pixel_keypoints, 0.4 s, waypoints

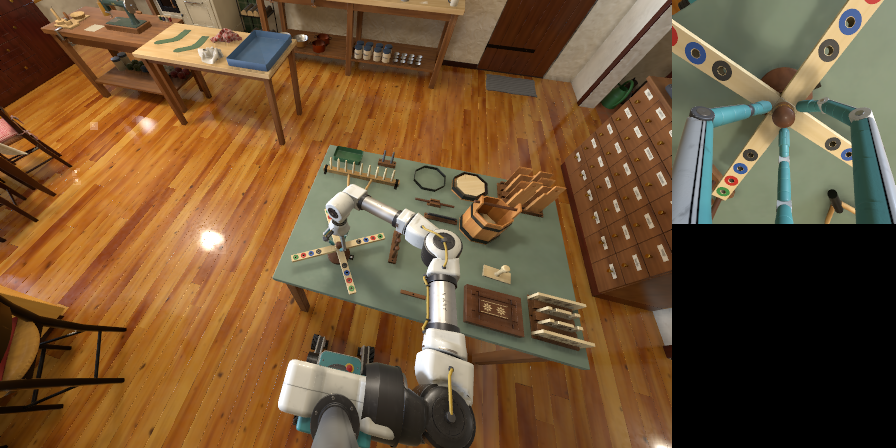R 14 93 1118, 0 53 85, -34 -80 50, 37, tips 0 -25 200, 22 12 199, -21 12 199. Base. Camera 1909, 0 -52 -86

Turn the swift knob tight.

R502509499503534505501525494t500509500i493496500m507495500 B500501500
